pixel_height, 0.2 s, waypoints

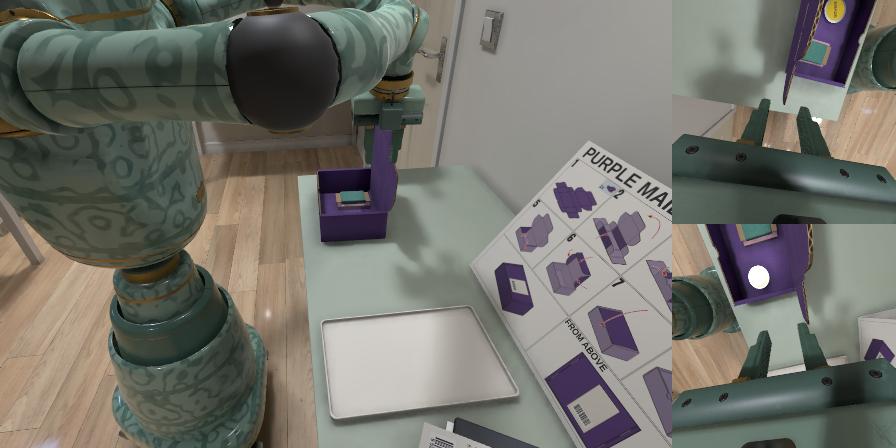R 78 280 609, -2 98 17, 100 1 7, 34. L 92 268 919, 1 98 -22, -100 -1 -9, 34. Base. Camera 505, -1 58 82, 100 1 0

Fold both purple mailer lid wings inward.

R395148235504500500500 L373097237 B500500500
